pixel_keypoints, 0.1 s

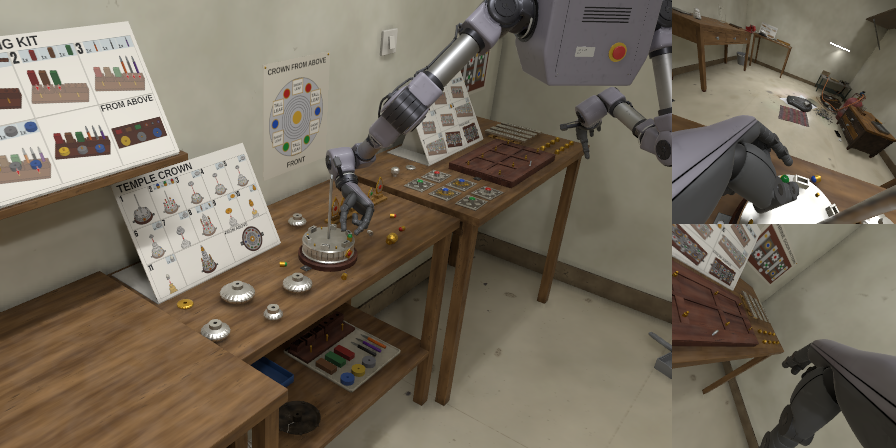R 831 -262 2153, 30 75 59, 14 -65 75, 96, tips 15 -12 123, 26 105 124, 5 106 125, -16 106 122, -40 102 103. L 41 14 1739, -34 86 -37, -94 -31 14, 11, tips 15 -29 124, 22 -65 126, 5 -44 74, -11 -40 66, -27 -37 59. Base. Camera 888, 5 -89 -45

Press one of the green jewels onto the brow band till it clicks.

R743336500t500500500 L528451500510505500517508501t500498500i500502500m500500500r500500500l500499499 B500500500
